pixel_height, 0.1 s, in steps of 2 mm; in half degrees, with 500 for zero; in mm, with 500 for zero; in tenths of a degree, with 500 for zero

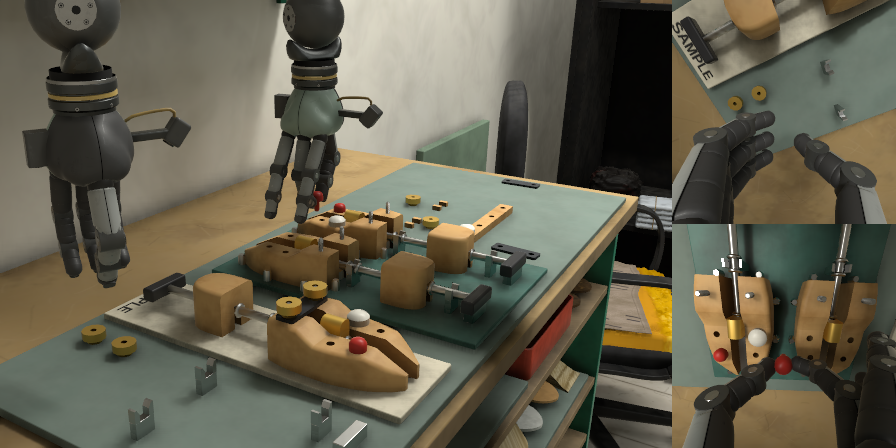R -26 315 983, 1 100 0, -43 0 -90, 13, tips 0 -17 144, 23 87 141, 0 14 146, -23 82 144. L -221 281 664, 0 100 0, 49 0 -87, 20, tips 0 19 145, 23 -18 147, 0 -18 147, -23 -18 147. Base. Camera 1320, 0 34 94, 100 -1 0

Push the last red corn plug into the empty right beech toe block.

R292207495500511501487t500508497i500501500m500487495r500500500 L100261519500500500499t500500500i500500500m500500500r500500500 B500500500
